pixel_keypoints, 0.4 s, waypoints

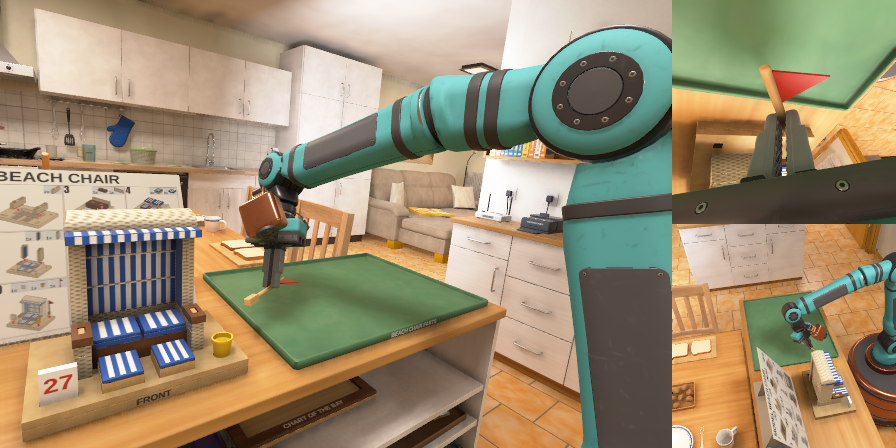R -124 111 693, -6 96 -29, 96 -3 -28, 6. Base. Camera 1136, 9 -98 -18

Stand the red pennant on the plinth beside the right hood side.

R440484489420569487423567472
